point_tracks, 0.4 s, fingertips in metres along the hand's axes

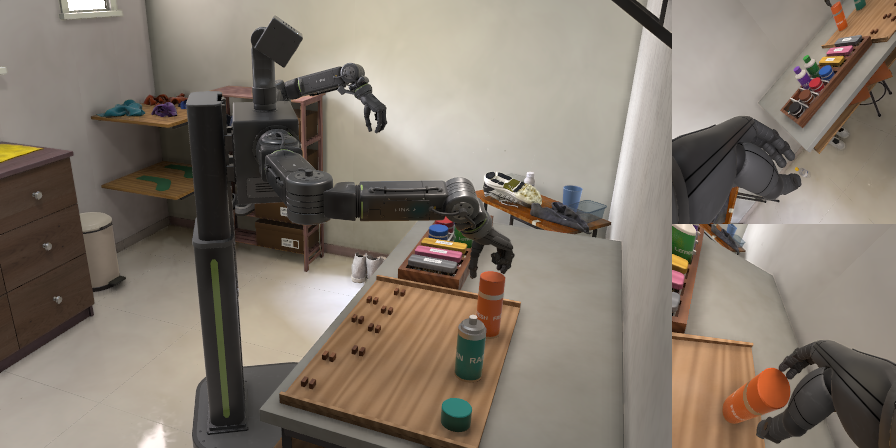R 323 97 1278, 0 93 38, 91 -16 37, 59, tips 12 2 105, 20 75 106, 5 74 106, -9 34 56, -18 32 50. L 129 -322 2042, 0 93 37, -81 -21 54, 15, tips 13 -25 105, 20 -53 105, 5 -54 105, -9 -34 55, -18 -33 50. Base. Camera 734, 0 -93 -37
0: (492.6, 216.2, 1.233)
1: (471.8, 272.3, 1.263)
2: (502.4, 265.4, 1.293)
3 thumb: (0.012, 0.002, 0.105)
4 index: (0.020, 0.075, 0.106)
5 middle: (0.005, 0.074, 0.106)
6 ring: (-0.009, 0.034, 0.056)
7 little: (-0.018, 0.032, 0.050)
10: (373.7, 92.2, 1.997)
11: (368.7, 127.3, 2.051)
12: (377.5, 128.6, 2.032)
13 thumb: (0.013, -0.025, 0.105)
14 index: (0.020, -0.053, 0.105)
15 middle: (0.005, -0.054, 0.105)
16 ring: (-0.009, -0.034, 0.055)
17 little: (-0.018, -0.033, 0.050)
base: (0.000, 0.000, 0.000)

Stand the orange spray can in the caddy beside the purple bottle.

0: (497.0, 224.3, 1.246)
1: (476.2, 279.8, 1.276)
2: (506.6, 272.8, 1.306)
3 thumb: (0.012, 0.003, 0.105)
4 index: (0.020, 0.074, 0.105)
5 middle: (0.005, 0.075, 0.106)
6 ring: (-0.009, 0.034, 0.055)
7 little: (-0.018, 0.033, 0.049)
10: (373.8, 92.3, 1.998)
11: (368.7, 127.4, 2.052)
12: (377.6, 128.7, 2.032)
13 thumb: (0.012, -0.025, 0.104)
